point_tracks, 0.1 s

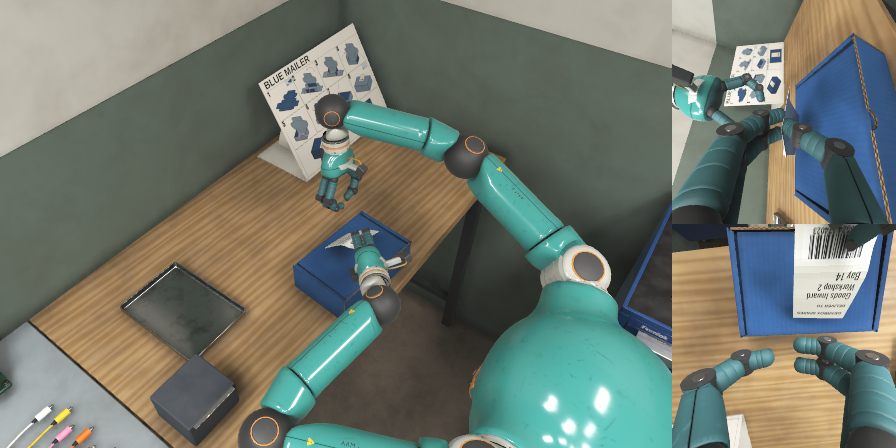R 15 -48 1305, 10 79 60, -66 50 -56, 18, tips 0 -18 129, 12 17 131, -12 17 130. L 60 36 1218, -9 -47 88, 28 83 48, 0, tips 0 5 144, 12 -5 146, -12 -6 146. Base. Camera 1053, 0 -70 -72
0: (336.7, 158.0, 1.233)
1: (346.9, 198.4, 1.316)
2: (336.2, 206.4, 1.294)
3: (0.000, -0.018, 0.129)
4: (0.012, 0.017, 0.131)
5: (-0.012, 0.017, 0.130)
10: (370.6, 269.6, 1.113)
11: (363.6, 243.3, 1.223)
12: (361.2, 235.7, 1.213)
13: (0.000, 0.005, 0.144)
14: (0.012, -0.005, 0.146)
15: (-0.012, -0.006, 0.146)
base: (0.000, 0.000, 0.000)

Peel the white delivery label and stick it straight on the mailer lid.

0: (326.5, 168.0, 1.226)
1: (337.1, 208.1, 1.309)
2: (326.1, 216.2, 1.287)
5: (-0.012, 0.017, 0.131)
10: (375.5, 262.8, 1.125)
11: (368.3, 237.2, 1.235)
12: (365.9, 229.7, 1.225)
13: (0.000, -0.019, 0.129)
14: (0.012, 0.018, 0.132)
15: (-0.012, 0.017, 0.133)
